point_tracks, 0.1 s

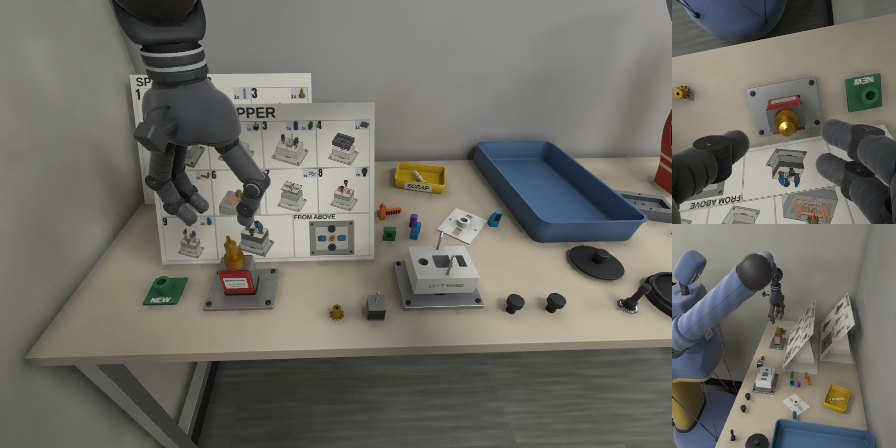R -168 -20 447, -1 77 63, -98 -14 16, 56, tips 0 -40 176, 15 39 178, -15 38 178. Camera 462, 0 -77 -64
0: (194.1, 127.6, 0.371)
1: (242.3, 212.4, 0.441)
2: (193.5, 205.3, 0.453)
3: (0.000, -0.040, 0.176)
4: (0.015, 0.039, 0.178)
5: (-0.015, 0.038, 0.178)

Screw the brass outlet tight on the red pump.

0: (182.6, 103.2, 0.325)
1: (238.7, 202.2, 0.395)
2: (184.4, 194.9, 0.407)
3: (0.000, -0.041, 0.176)
4: (0.015, 0.038, 0.178)
